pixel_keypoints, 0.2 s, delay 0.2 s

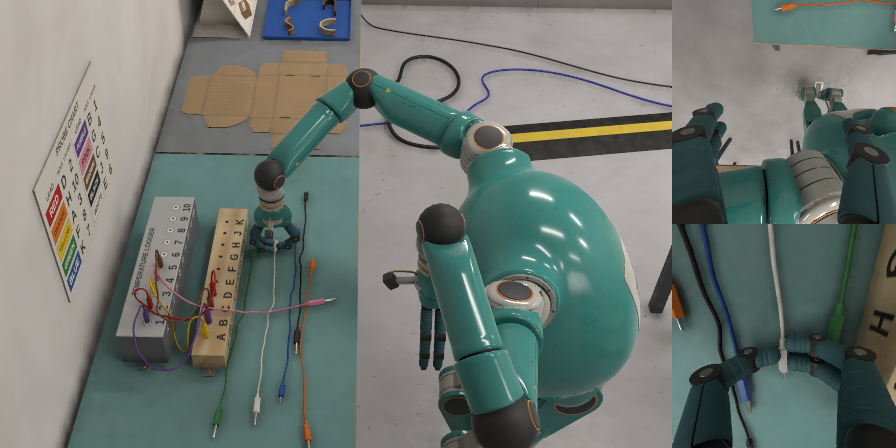R -149 61 2044, 0 73 69, -100 -1 1, 4, tips 0 -12 129, 12 9 130, -12 10 131. L 158 174 1418, 0 72 69, 4 -69 72, 126, tips 0 75 145, 12 -74 147, -12 -74 147. Base. Camera 1449, 0 -73 -69

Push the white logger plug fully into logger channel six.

R437447486439504485432503485t500504499i500496498m500496498 L597580500 B500500500
